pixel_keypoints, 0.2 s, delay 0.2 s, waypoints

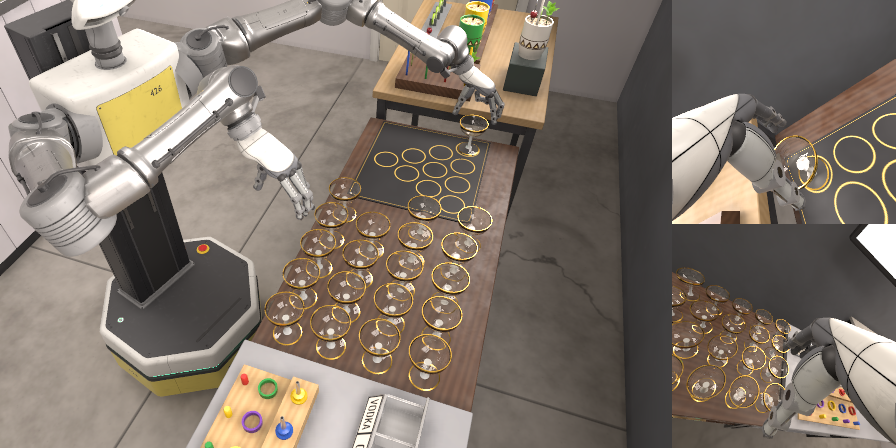R -106 -59 1056, 0 69 72, 82 41 -40, 104, tips 9 -10 133, 25 112 135, 7 113 135, -11 113 131. L 416 -325 1570, 0 70 72, -95 -21 21, 99, tips 9 7 134, 26 -109 136, 7 -108 135, -11 -44 70. Base. Camera 1043, 0 -69 -72

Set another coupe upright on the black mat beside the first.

R442384500424437500471473500 L637293454608341461651357452t500500500i500499500m500498500r500500501
